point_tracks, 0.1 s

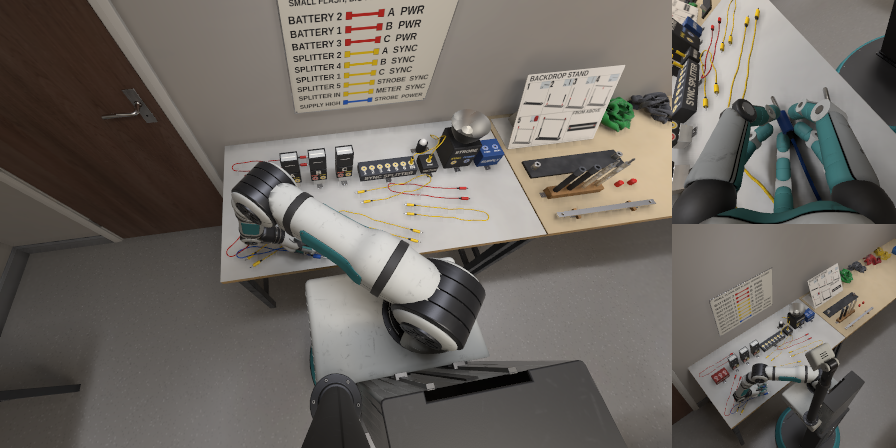R -63 63 1031, 83 15 53, -54 43 72, 27, tips 0 -21 147, 21 -7 147, 13 16 147, -13 17 147, -21 -7 147. Base. Camera 1741, 0 -45 -90
0: (288.3, 236.0, 0.967)
1: (321.2, 237.5, 1.015)
2: (315.0, 242.3, 1.048)
3: (0.000, -0.021, 0.147)
4: (0.021, -0.007, 0.147)
5: (0.013, 0.016, 0.147)
6: (-0.013, 0.017, 0.147)
7: (-0.021, -0.007, 0.147)
base: (0.000, 0.000, 0.000)

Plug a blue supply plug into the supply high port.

0: (288.6, 236.3, 0.968)
1: (320.9, 238.1, 1.018)
2: (315.9, 242.1, 1.046)
3: (0.000, -0.015, 0.147)
4: (0.011, -0.004, 0.147)
5: (0.010, 0.014, 0.147)
6: (-0.012, 0.017, 0.147)
7: (-0.011, -0.004, 0.147)
